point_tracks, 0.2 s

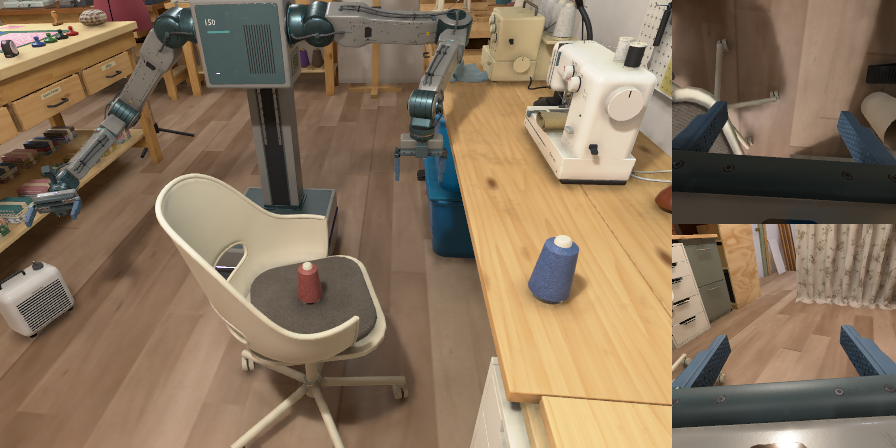R -841 -16 1287, 29 58 -76, -96 18 -23, 110. L 236 -136 1239, 4 83 56, 99 3 -13, 110. Camera 1275, -4 -83 -56
0: (58.2, 196.0, 1.378)
1: (74.6, 213.9, 1.302)
2: (25.9, 221.7, 1.272)
10: (420.8, 135.6, 1.172)
11: (441.3, 175.6, 1.231)
12: (394.9, 174.7, 1.247)

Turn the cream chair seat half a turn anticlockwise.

0: (59.1, 198.2, 1.382)
1: (75.5, 216.1, 1.306)
2: (27.0, 223.9, 1.276)
10: (420.5, 138.2, 1.177)
11: (440.9, 178.0, 1.236)
12: (394.7, 177.0, 1.252)
